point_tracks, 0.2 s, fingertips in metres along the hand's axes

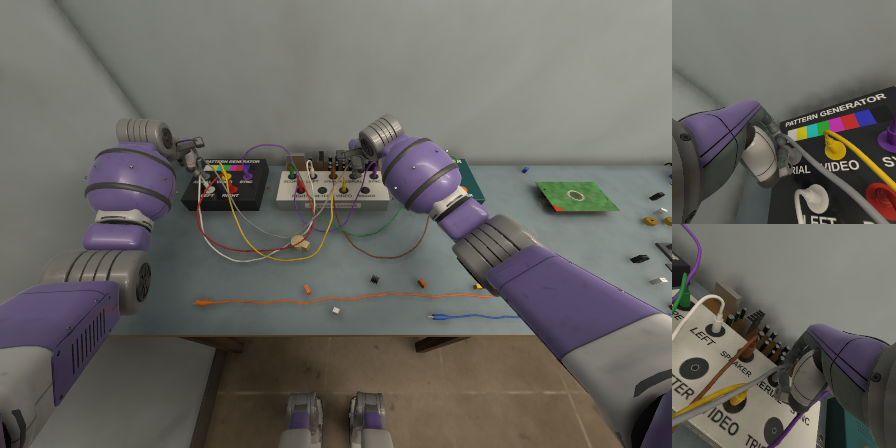R 57 -158 667, -1 52 85, -16 -84 51, 0, tips 18 34 106, 19 56 107, 6 44 70, -10 40 63. L -402 -158 663, -2 52 85, 37 80 -48, 0, tips 17 -37 105, 19 -56 108, 6 -44 70, -10 -40 62. Base. Head 0 55. Camera 1325, 0 -58 -82
0: (358.1, 135.7, 0.565)
1: (354.8, 172.6, 0.662)
2: (353.4, 167.7, 0.672)
3 thumb: (0.018, 0.034, 0.106)
4 index: (0.019, 0.056, 0.107)
5 middle: (0.006, 0.044, 0.070)
6 ring: (-0.010, 0.040, 0.063)
10: (175.0, 135.0, 0.560)
11: (199.4, 172.1, 0.658)
12: (198.8, 167.5, 0.668)
13 thumb: (0.017, -0.037, 0.105)
14 index: (0.019, -0.056, 0.108)
15 middle: (0.006, -0.044, 0.070)
16 ring: (-0.010, -0.040, 0.062)
base: (0.000, 0.000, 0.000)
head: (0.001, 0.960)

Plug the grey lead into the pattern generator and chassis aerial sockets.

0: (358.2, 140.2, 0.576)
1: (355.1, 176.2, 0.672)
2: (353.8, 171.4, 0.683)
3 thumb: (0.021, 0.057, 0.091)
4 index: (0.024, 0.034, 0.092)
5 middle: (0.006, 0.044, 0.067)
6 ring: (-0.010, 0.040, 0.060)
10: (179.1, 140.9, 0.573)
11: (202.1, 176.9, 0.670)
12: (201.6, 172.4, 0.680)
13 thumb: (0.020, -0.057, 0.091)
14 index: (0.024, -0.033, 0.090)
15 middle: (0.006, -0.044, 0.067)
16 ring: (-0.010, -0.040, 0.060)
